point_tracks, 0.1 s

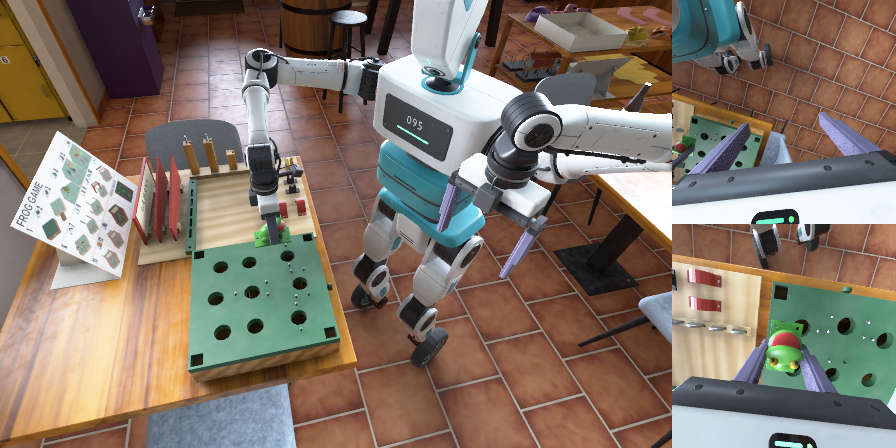R -178 22 1053, -1 68 73, 23 72 -66, 54. L 253 41 685, -2 69 73, 65 56 -51, 128. Base. Camera 939, 2 -69 -73
0: (267.0, 199.9, 0.965)
1: (270.6, 221.4, 1.077)
2: (273.8, 240.4, 1.029)
10: (494.6, 197.3, 0.597)
11: (508.6, 270.7, 0.647)
12: (440.8, 222.8, 0.722)
base: (0.000, 0.000, 0.000)

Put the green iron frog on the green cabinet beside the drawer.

0: (259.5, 211.7, 0.928)
1: (263.9, 234.3, 1.037)
2: (266.4, 251.7, 0.995)
10: (495.0, 197.3, 0.598)
11: (508.8, 270.7, 0.647)
12: (441.1, 222.7, 0.723)
